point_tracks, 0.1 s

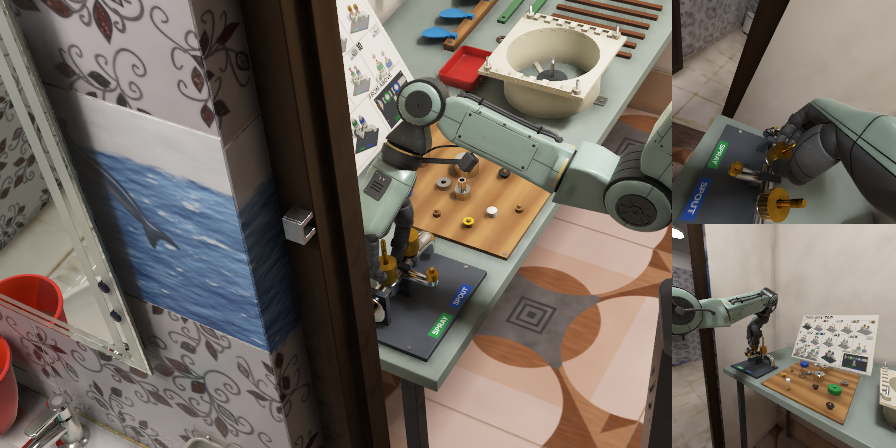R 79 59 1744, 11 72 68, -72 53 -44, 25, tips 19 35 148, 30 79 150, 7 79 149, -13 49 73. Camera 1347, -10 -72 -68
0: (379.1, 204.6, 1.662)
1: (395.5, 253.3, 1.754)
2: (375.2, 269.0, 1.734)
3: (0.019, 0.035, 0.148)
4: (0.030, 0.079, 0.150)
5: (0.007, 0.079, 0.149)
6: (-0.013, 0.049, 0.073)

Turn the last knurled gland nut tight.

0: (379.0, 204.8, 1.661)
1: (393.5, 257.5, 1.747)
2: (376.3, 264.9, 1.740)
3: (0.026, 0.082, 0.126)
4: (0.027, 0.055, 0.140)
5: (0.007, 0.057, 0.139)
6: (-0.013, 0.050, 0.071)
